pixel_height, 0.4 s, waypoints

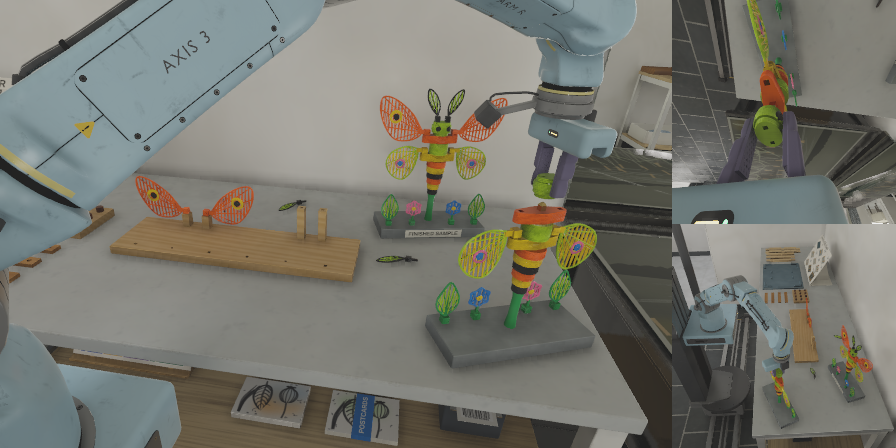R 287 200 554, 1 100 0, -22 0 97, 29. Base. Camera 464, 2 45 89, 100 -4 0

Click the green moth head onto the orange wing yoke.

R538187249500500500490 B500500500
